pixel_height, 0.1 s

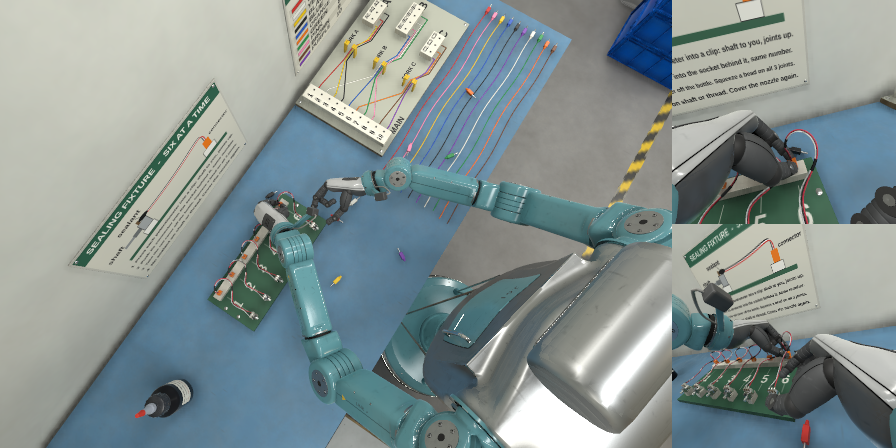R -37 1067 243, -50 50 -71, -82 0 58, 17, tips 15 24 124, 15 70 125, 7 43 74. L -154 1089 274, 15 87 47, 92 5 -38, 0, tips 15 -37 124, 18 -54 125, 7 -45 63. Base. Camera 1139, 0 98 20, 100 0 0

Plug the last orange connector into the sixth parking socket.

R321214072500500500501t500500500i501500500m500500500 L278205044499500500501t501487496i501514494m500500500 B500500500
